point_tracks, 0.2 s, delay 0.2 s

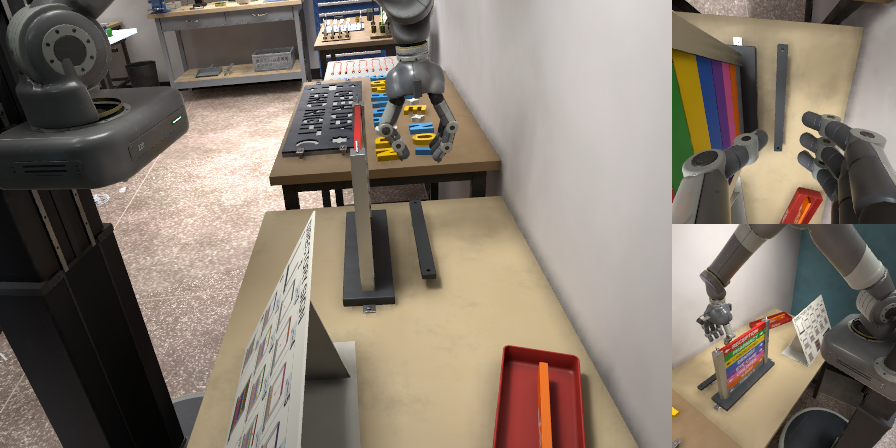R 170 -155 1056, 15 87 47, 99 -11 -11, 42, tips 0 -33 175, 30 32 178, 0 32 178, -30 31 178. Base. Camera 623, -9 -87 -48
0: (414.3, 87.7, 0.999)
1: (403.5, 148.4, 1.059)
2: (434.2, 144.5, 1.053)
3: (0.000, -0.033, 0.175)
4: (0.030, 0.032, 0.178)
5: (0.000, 0.032, 0.178)
6: (-0.030, 0.031, 0.178)
base: (0.000, 0.000, 0.000)

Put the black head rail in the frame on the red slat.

0: (415.4, 144.6, 1.054)
1: (404.6, 199.0, 1.115)
2: (433.7, 195.8, 1.109)
